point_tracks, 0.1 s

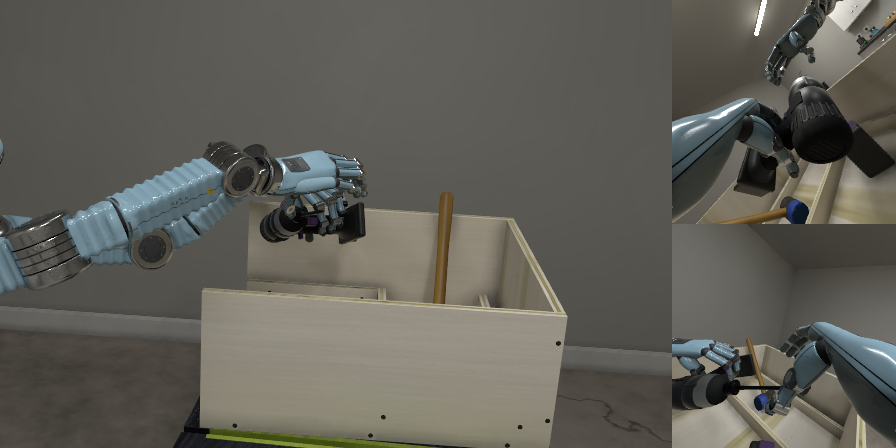R -28 -47 1540, 2 62 78, 85 -42 31, 100, tips 16 31 126, 25 147 127, 7 147 127, -12 148 122, -28 151 106. L -35 11 1747, 33 94 -6, -53 24 82, 50, tips 16 -49 128, 24 -112 128, 6 -119 128, -12 -125 123, -28 -120 107. Camera 766, 6 -96 -28
0: (316.2, 148.8, 1.446)
1: (289.1, 210.4, 1.522)
2: (348.1, 182.2, 1.559)
3: (0.016, 0.031, 0.126)
4: (0.025, 0.147, 0.127)
5: (0.007, 0.147, 0.127)
6: (-0.012, 0.148, 0.122)
7: (-0.028, 0.151, 0.106)
10: (297.1, 171.9, 1.754)
11: (308.3, 232.8, 1.775)
12: (326.3, 224.5, 1.718)
13: (0.016, -0.049, 0.128)
14: (0.024, -0.112, 0.128)
15: (0.006, -0.119, 0.128)
16: (-0.012, -0.125, 0.123)
17: (-0.028, -0.120, 0.107)

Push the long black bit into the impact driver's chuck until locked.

0: (319.9, 157.8, 1.443)
1: (288.2, 210.8, 1.530)
2: (347.5, 181.8, 1.564)
3: (0.016, 0.030, 0.126)
7: (-0.027, 0.150, 0.106)
10: (296.8, 170.1, 1.754)
11: (309.5, 230.3, 1.768)
12: (323.8, 223.6, 1.723)
13: (0.015, -0.061, 0.128)
14: (0.024, -0.106, 0.126)
15: (0.006, -0.109, 0.125)
16: (-0.011, -0.121, 0.123)
17: (-0.027, -0.117, 0.108)
